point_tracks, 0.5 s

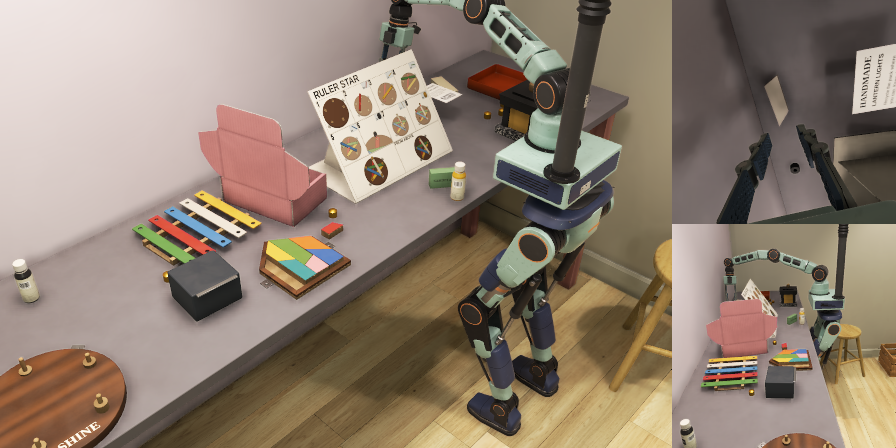R 180 -493 2407, -14 87 47, 76 40 -52, 46. Base. Camera 1124, -2 -81 -59
0: (394.1, 42.9, 2.351)
1: (380.2, 75.1, 2.424)
2: (395.7, 80.7, 2.390)
base: (0.000, 0.000, 0.000)

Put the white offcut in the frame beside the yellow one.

0: (396.8, 48.1, 2.376)
1: (383.6, 80.2, 2.449)
2: (399.5, 85.4, 2.416)
